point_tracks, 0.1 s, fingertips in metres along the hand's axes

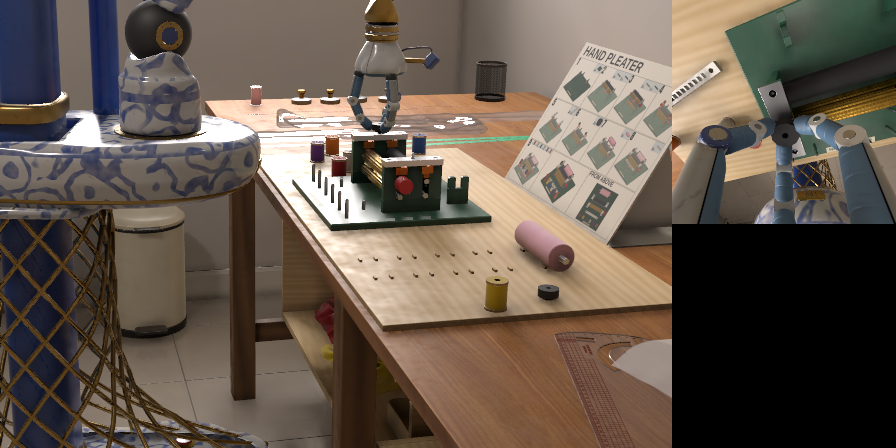R 78 -182 2020, -2 95 30, -57 23 -79, 21, tips 0 -18 146, 18 9 146, -15 9 146. Base. Camera 1338, 2 -96 -29
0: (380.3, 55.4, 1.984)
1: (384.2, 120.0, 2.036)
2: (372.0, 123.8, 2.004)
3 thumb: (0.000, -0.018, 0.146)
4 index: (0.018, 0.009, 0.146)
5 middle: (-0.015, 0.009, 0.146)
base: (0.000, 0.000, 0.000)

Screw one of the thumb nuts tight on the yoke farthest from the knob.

0: (380.7, 55.3, 1.984)
1: (384.9, 121.3, 2.025)
2: (372.3, 122.4, 2.014)
3 thumb: (0.000, -0.004, 0.138)
4 index: (-0.002, -0.002, 0.135)
5 middle: (0.004, 0.000, 0.136)
